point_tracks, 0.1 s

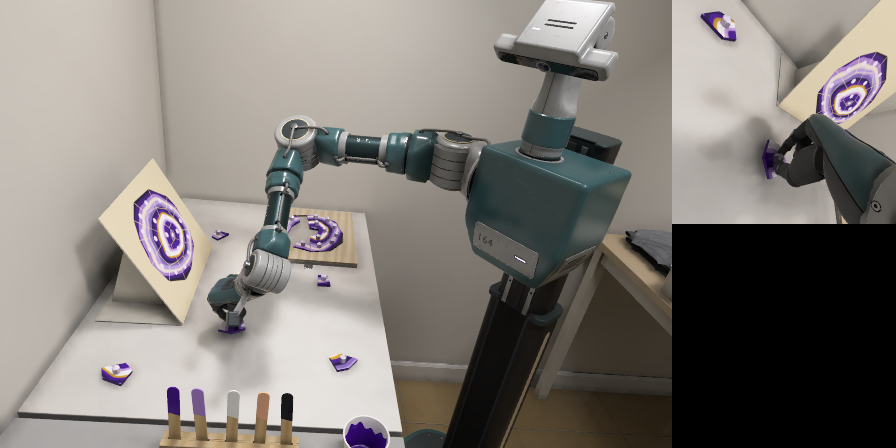R -230 211 1009, 1 71 70, -93 -25 27, 0, tips 15 35 124, 16 58 125, 7 44 69, -10 40 61, -21 40 55. Base. Camera 1512, 10 -88 -47
0: (220.9, 285.1, 0.925)
1: (234.9, 319.9, 1.006)
2: (226.9, 317.0, 1.012)
3: (0.015, 0.035, 0.124)
4: (0.016, 0.058, 0.125)
5: (0.007, 0.044, 0.069)
6: (-0.010, 0.040, 0.061)
7: (-0.021, 0.040, 0.055)
base: (0.000, 0.000, 0.000)

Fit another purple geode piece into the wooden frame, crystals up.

0: (222.5, 269.8, 0.915)
1: (236.3, 306.1, 0.997)
2: (228.3, 303.3, 1.002)
3: (0.016, 0.045, 0.121)
4: (0.017, 0.048, 0.122)
5: (0.007, 0.044, 0.066)
6: (-0.010, 0.040, 0.060)
7: (-0.021, 0.040, 0.054)
